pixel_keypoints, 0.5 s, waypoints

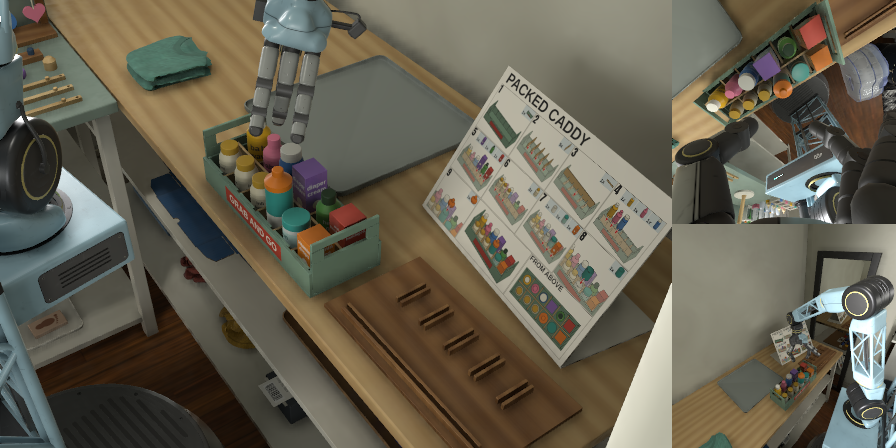R -85 -198 1263, -21 78 59, -2 60 -80, 69, tips 0 -47 176, 30 125 157, 0 45 178, -30 119 162. Base. Camera 1778, 0 -75 -67

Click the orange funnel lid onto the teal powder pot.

done
